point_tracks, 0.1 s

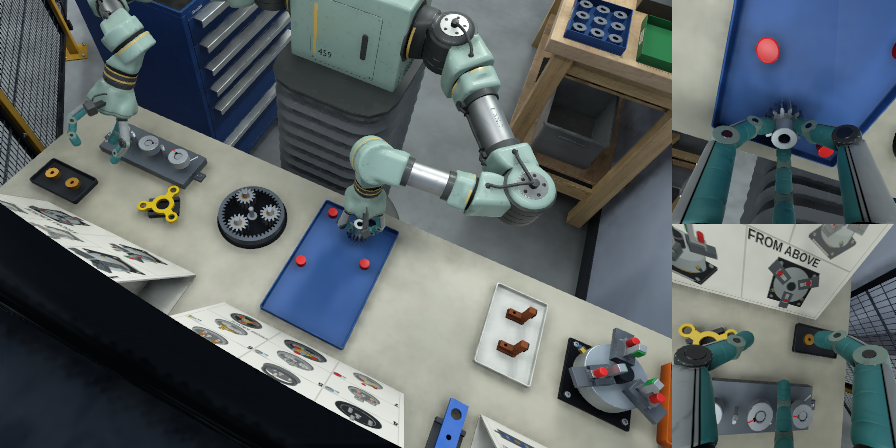R -507 -170 928, -46 77 44, -74 -61 28, 77, tips 0 -46 146, 40 23 146, -40 23 147. L 56 3 1007, -7 52 85, -89 36 -29, 22, tips 0 20 146, 17 -10 146, -15 -9 146. Base. Camera 896, 7 -52 -85
0: (114.1, 94.7, 0.874)
1: (114.3, 157.1, 0.914)
2: (88.2, 132.2, 0.941)
3: (0.000, -0.046, 0.146)
4: (0.040, 0.023, 0.146)
5: (-0.040, 0.023, 0.147)
10: (365.1, 194.7, 0.905)
11: (350.9, 227.5, 1.001)
12: (366.4, 221.0, 1.013)
13: (0.000, 0.020, 0.146)
14: (0.017, -0.010, 0.146)
15: (-0.015, -0.009, 0.146)
base: (0.000, 0.000, 0.000)

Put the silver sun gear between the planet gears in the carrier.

0: (114.1, 94.6, 0.875)
1: (114.3, 157.1, 0.914)
2: (88.2, 132.0, 0.941)
3: (0.000, -0.047, 0.146)
5: (-0.040, 0.024, 0.147)
10: (365.3, 194.4, 0.905)
11: (353.8, 226.0, 1.003)
12: (363.8, 221.9, 1.011)
13: (0.000, 0.003, 0.138)
14: (-0.005, 0.003, 0.132)
15: (0.005, 0.003, 0.133)
